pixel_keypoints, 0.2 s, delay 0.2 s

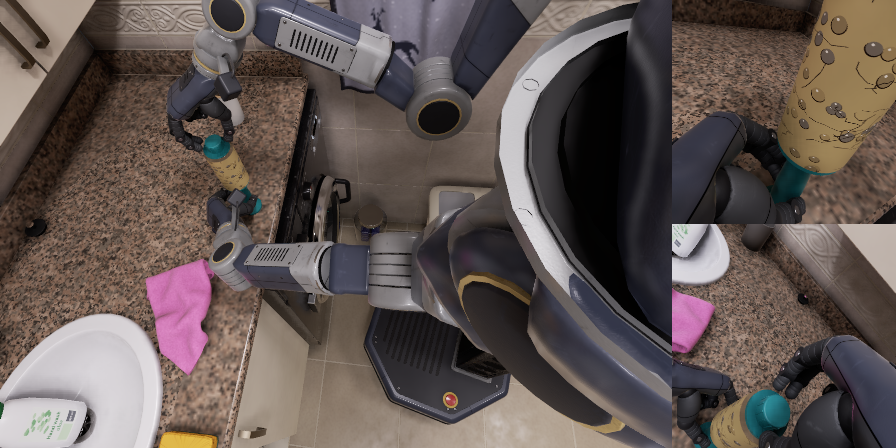R -215 -147 632, 9 45 89, -98 21 0, 38, tips 15 21 124, 23 73 125, 7 73 125, -10 41 66, -21 39 59. L -199 -59 800, 34 -39 86, 93 29 -23, 19, tips 16 -30 124, 24 -63 125, 7 -65 125, -10 -43 56, -22 -42 51. Base. Camera 1595, -9 -45 -89

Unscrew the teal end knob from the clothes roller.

R342291500387385482363361517t500500500i500500500m500499500r500500500l500500500 L376490504415462505405458501t500472489i497515494m499514495r500500500l500500500
